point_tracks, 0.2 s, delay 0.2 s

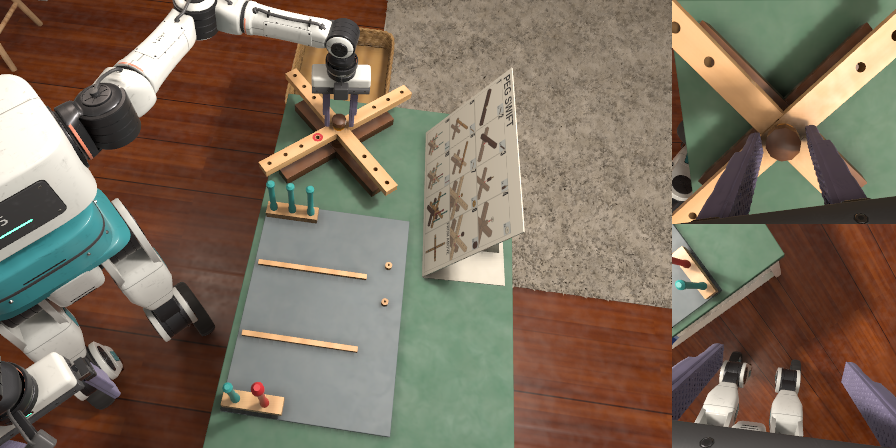R -391 286 795, -2 47 88, -78 55 -31, 128. L 8 -254 1333, -2 47 88, 100 1 2, 47. Base. Camera 1172, 2 -47 -88
0: (28.4, 404.0, 0.689)
1: (113.2, 386.2, 0.818)
2: (18.8, 453.2, 0.772)
10: (339.7, 84.9, 1.227)
11: (351.9, 119.3, 1.334)
12: (324.5, 118.9, 1.332)
base: (0.000, 0.000, 0.000)

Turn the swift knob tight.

10: (339.6, 84.7, 1.227)
11: (347.1, 110.8, 1.345)
12: (329.2, 127.1, 1.320)
